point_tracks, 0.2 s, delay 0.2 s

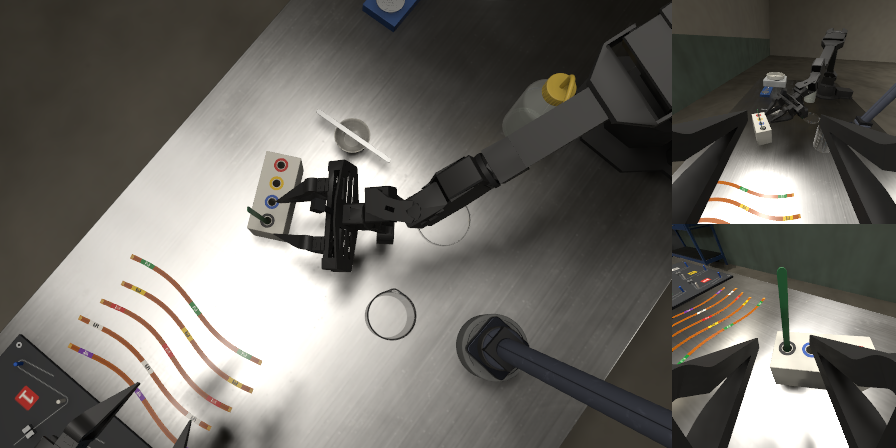R -74 -8 790, -87 3 49, 6 -98 18, 46. L -186 196 571, 55 -77 33, 83 55 -9, 66. Camera 886, 0 -18 -98
0: (357.7, 214.0, 0.731)
1: (281.9, 240.1, 0.784)
2: (285.6, 195.1, 0.796)
10: (76.0, 519.2, 0.532)
11: (190.1, 434.9, 0.567)
12: (124.4, 386.7, 0.575)

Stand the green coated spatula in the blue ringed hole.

0: (333.2, 208.1, 0.754)
1: (262.1, 228.4, 0.808)
2: (263.8, 199.8, 0.816)
10: (76.0, 519.1, 0.532)
11: (190.0, 434.8, 0.567)
12: (124.3, 386.7, 0.575)
